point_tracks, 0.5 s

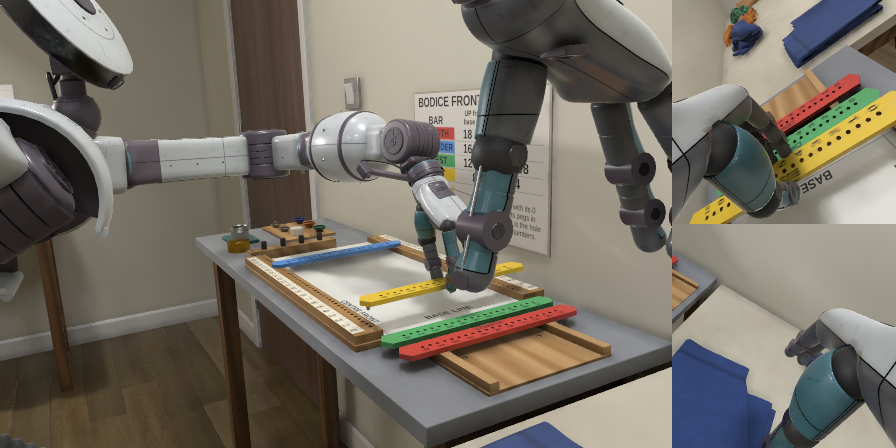R 146 13 358, 6 98 21, 93 -13 34, 119, tips 21 -14 152, 30 130 154, 6 130 155. L 184 88 979, 9 98 18, -43 -12 90, 29, tips 22 -34 153, 30 -83 154, 6 -83 154. Camera 363, -6 -98 -20
0: (578.6, 39.5, 0.333)
1: (477.4, 261.3, 0.334)
2: (658.8, 228.6, 0.381)
3: (0.021, -0.014, 0.152)
4: (0.030, 0.130, 0.154)
5: (0.006, 0.130, 0.155)
10: (440.5, 205.1, 0.958)
11: (436.4, 272.9, 1.001)
12: (453.7, 278.7, 0.957)
13: (0.022, -0.034, 0.153)
14: (0.030, -0.083, 0.154)
15: (0.006, -0.083, 0.154)

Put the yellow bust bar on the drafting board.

0: (578.2, 39.8, 0.333)
1: (476.9, 261.2, 0.334)
2: (658.4, 228.9, 0.381)
10: (399.4, 196.5, 1.075)
11: (398.9, 258.2, 1.111)
12: (408.3, 261.6, 1.081)
13: (0.022, -0.051, 0.149)
14: (0.030, -0.073, 0.152)
15: (0.006, -0.076, 0.152)
